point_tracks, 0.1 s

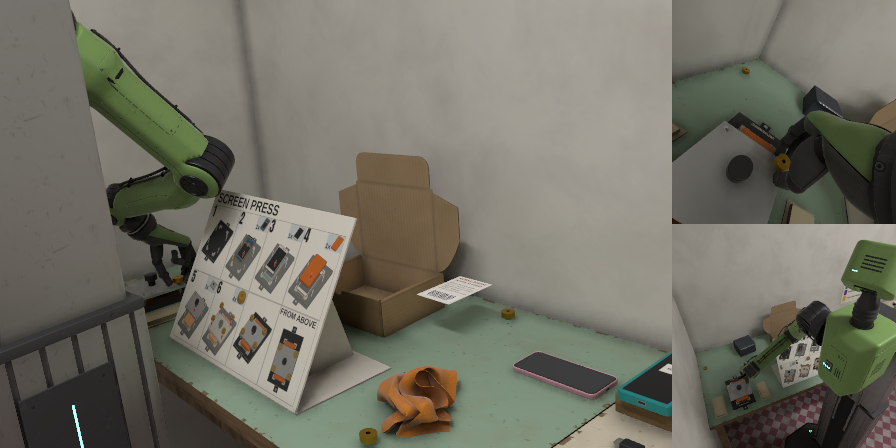R -353 118 1537, 11 96 27, 76 -25 59, 24, tips 14 29 124, 24 68 125, 6 68 125, -10 43 55. Base. Camera 528, -10 -96 -26
0: (165.7, 224.5, 1.505)
1: (166.2, 279.4, 1.524)
2: (184.1, 273.4, 1.550)
3: (0.014, 0.029, 0.124)
4: (0.024, 0.068, 0.125)
5: (0.006, 0.068, 0.125)
6: (-0.010, 0.043, 0.055)
base: (0.000, 0.000, 0.000)

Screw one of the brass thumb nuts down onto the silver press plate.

0: (166.1, 224.6, 1.505)
1: (166.8, 279.5, 1.523)
2: (184.4, 273.4, 1.551)
4: (0.024, 0.067, 0.125)
